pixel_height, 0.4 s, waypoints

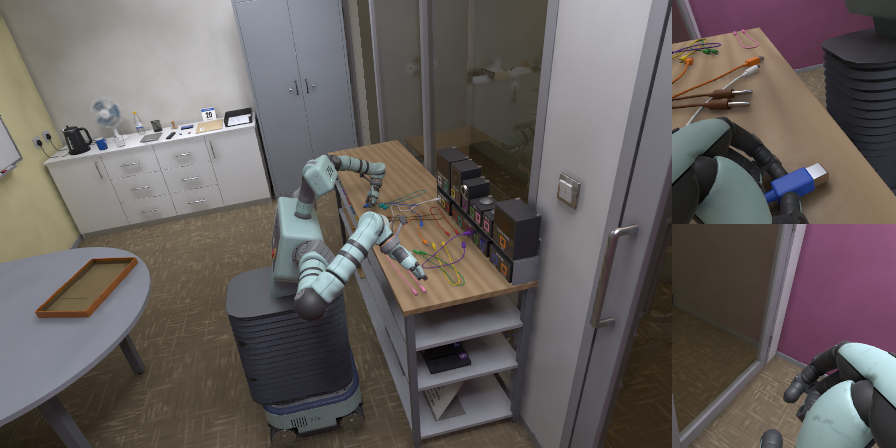R 152 769 1004, 51 85 14, 27 0 -96, 15, tips 14 20 90, 14 59 92, 6 36 62. L 27 1012 1933, -56 81 -18, -31 0 95, 3, tips 14 -30 91, 15 -53 93, 5 -38 53. Base. Camera 1013, -7 49 87, 99 13 0

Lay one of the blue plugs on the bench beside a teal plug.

Rt500499500i500500500m500500500 L367206000500500500497t506471473i509532469m500500500 B500500500
